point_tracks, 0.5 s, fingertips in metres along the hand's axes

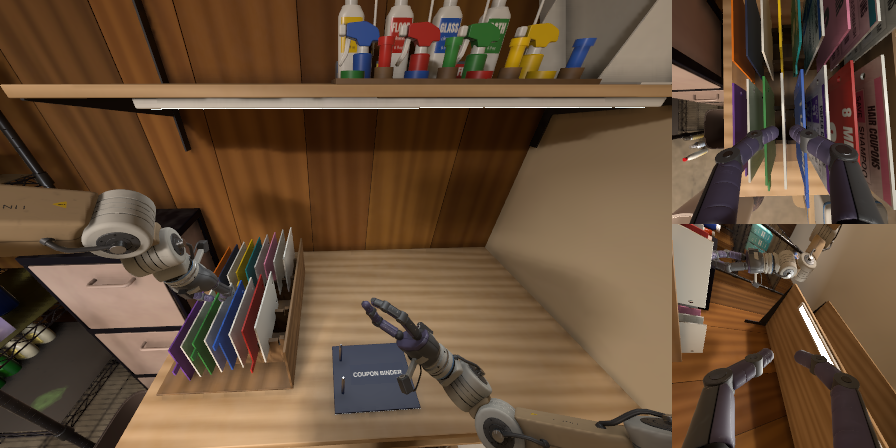R 74 164 449, -76 -64 4, 32 -43 -85, 24, tips 0 -21 146, 0 20 147. L -300 183 557, -2 59 81, 100 -2 4, 12, tips 0 15 146, 0 -14 147. Base. Head -2 32. Camera 1502, 0 -85 -53
0: (418.6, 344.6, 0.445)
1: (367.3, 306.1, 0.468)
2: (377.3, 303.5, 0.431)
3 thumb: (0.000, -0.021, 0.146)
4 index: (0.000, 0.020, 0.147)
10: (189.9, 277.9, 0.460)
11: (220.7, 296.3, 0.558)
12: (207.7, 296.8, 0.557)
13 thumb: (0.000, 0.015, 0.146)
14 index: (0.000, -0.014, 0.147)
base: (0.000, 0.000, 0.000)
head: (-0.033, 0.559)

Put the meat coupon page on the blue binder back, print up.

0: (418.5, 344.6, 0.445)
1: (367.1, 306.1, 0.468)
2: (377.1, 303.6, 0.431)
10: (187.8, 290.4, 0.479)
11: (222.7, 305.3, 0.576)
12: (210.4, 306.5, 0.577)
head: (-0.032, 0.560)
